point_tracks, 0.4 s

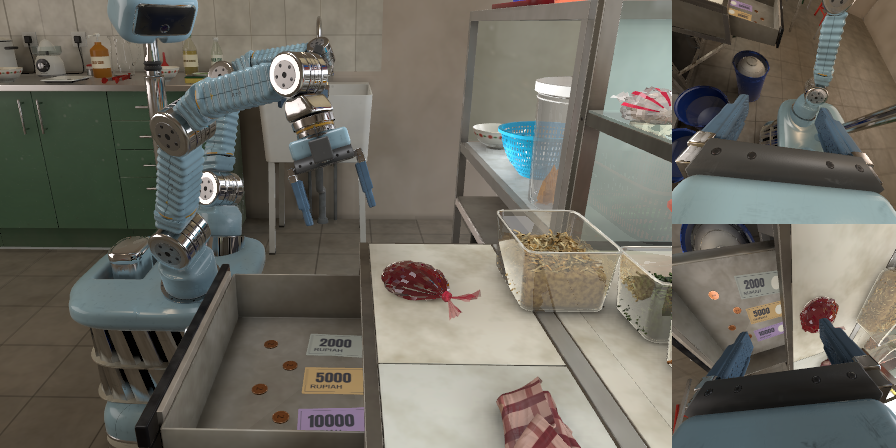R 5 -24 848, 29 96 7, 96 -29 -2, 94. L -98 -321 1411, -24 80 -55, -97 -22 11, 94. Camera 1186, 0 -93 -36
0: (316.8, 136.4, 0.840)
1: (304.6, 218.1, 0.850)
2: (372.0, 197.9, 0.847)
10: (310.6, 75.2, 1.477)
11: (278.4, 100.0, 1.418)
12: (319.0, 108.1, 1.405)

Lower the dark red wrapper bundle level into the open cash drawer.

0: (350.7, 155.7, 0.825)
1: (342.5, 238.6, 0.800)
2: (408.3, 216.9, 0.830)
10: (310.6, 75.3, 1.477)
11: (278.4, 100.0, 1.418)
12: (319.1, 108.1, 1.405)
